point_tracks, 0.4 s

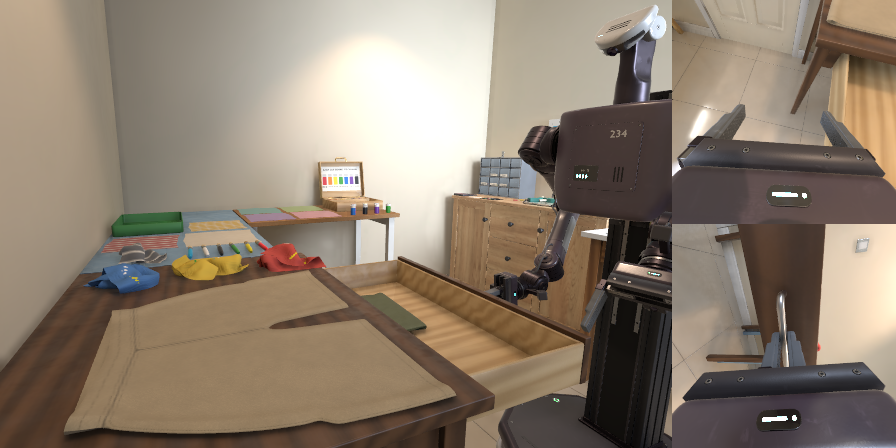R 423 224 1097, -92 19 -35, -12 -97 -22, 10. L 455 176 580, -60 76 -25, -54 -15 83, 110. Base. Camera 451, 0 -99 -17
0: (510.8, 289.1, 1.139)
1: (479.9, 304.3, 1.100)
2: (479.6, 294.9, 1.094)
10: (659.0, 274.8, 0.610)
11: (583.7, 321.4, 0.634)
12: (684.7, 355.4, 0.526)
base: (0.000, 0.000, 0.000)

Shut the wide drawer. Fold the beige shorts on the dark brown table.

0: (497.2, 291.5, 1.117)
1: (465.3, 305.5, 1.078)
2: (465.0, 299.1, 1.074)
10: (658.5, 275.2, 0.610)
11: (583.3, 321.8, 0.634)
12: (684.2, 356.0, 0.526)
